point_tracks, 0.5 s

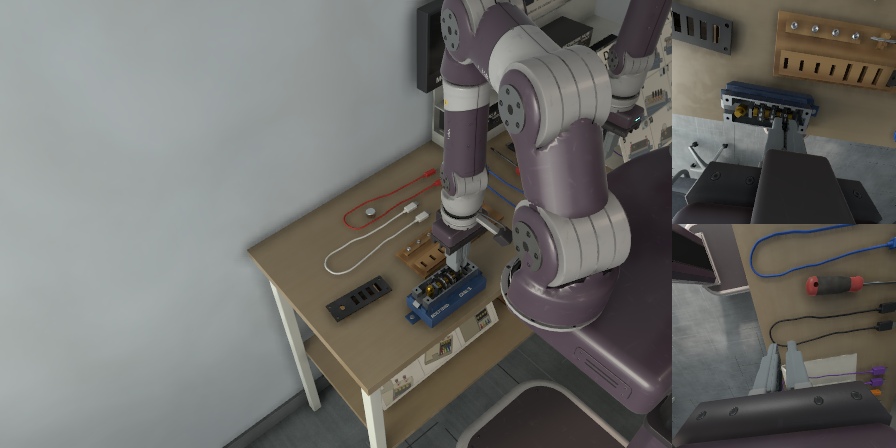R 570 -156 1183, 11 68 72, -59 -54 60, 12. L 233 70 1066, 11 67 73, 80 -49 34, 8. Base. Camera 940, -11 -68 -73
0: (615.5, 102.9, 1.096)
1: (607.6, 153.5, 1.173)
2: (594.4, 146.6, 1.193)
10: (459.3, 217.1, 0.978)
11: (460.9, 255.8, 1.071)
12: (450.4, 263.1, 1.062)
base: (0.000, 0.000, 0.000)

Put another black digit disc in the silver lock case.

0: (615.2, 103.0, 1.096)
1: (607.5, 153.5, 1.173)
2: (594.2, 146.6, 1.193)
10: (459.2, 220.8, 0.986)
11: (459.3, 259.8, 1.077)
12: (451.8, 265.1, 1.070)
